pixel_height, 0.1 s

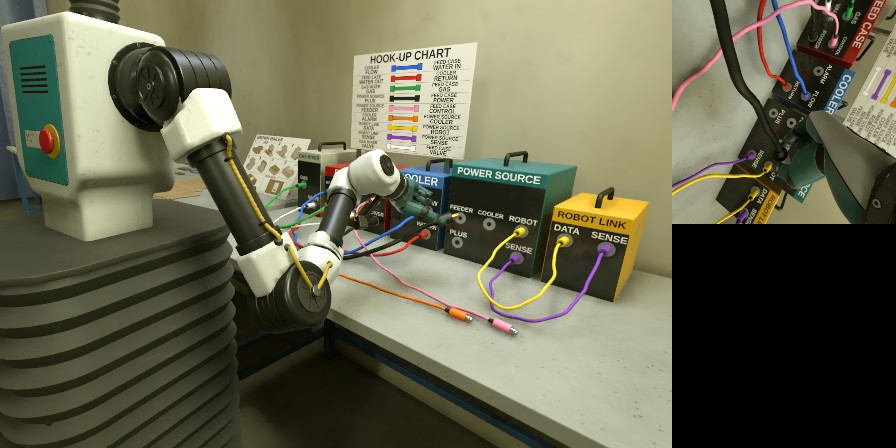R 237 226 837, 90 43 -4, -6 21 98, 9, tips 14 30 124, 15 64 126, 7 45 62, -10 43 56, -22 42 51. Base. Camera 377, 1 28 96, 100 -3 0

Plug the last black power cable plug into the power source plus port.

R437222136495482506491t506534485i507464483m500500500r500499500l501500501 B500500500
